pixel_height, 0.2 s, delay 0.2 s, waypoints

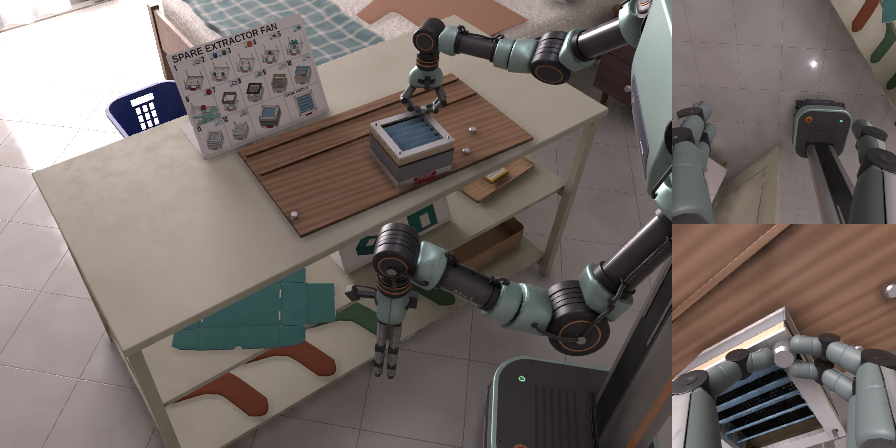R 220 1100 1510, 0 100 0, 100 0 -1, 11, tips 0 -16 130, 12 13 131, -12 11 129. L 82 1021 708, 0 100 0, 20 0 98, 126, tips 0 75 145, 12 -74 147, -12 -74 147. Base. Camera 1214, -1 71 70, 100 2 0

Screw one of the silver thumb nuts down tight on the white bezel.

R422110115500522500498t500499500i500501500m500501500 L390335193500500500500 B500500500
